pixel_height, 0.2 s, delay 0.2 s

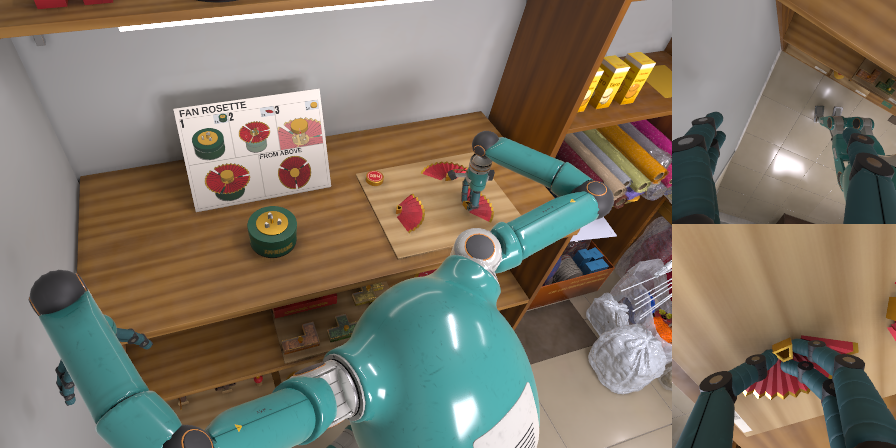R 456 1060 1052, 7 100 4, 1 -4 100, 7, tips 0 -15 144, 12 15 146, -12 3 144. L -372 852 400, 0 100 0, 74 0 67, 126, tips 0 75 145, 12 -74 147, -12 -74 147. Base. Camera 1089, 3 74 67, 100 -5 0

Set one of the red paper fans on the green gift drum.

R469200033500500500493t500508497i500492497m500498499 L107366237 B500500500
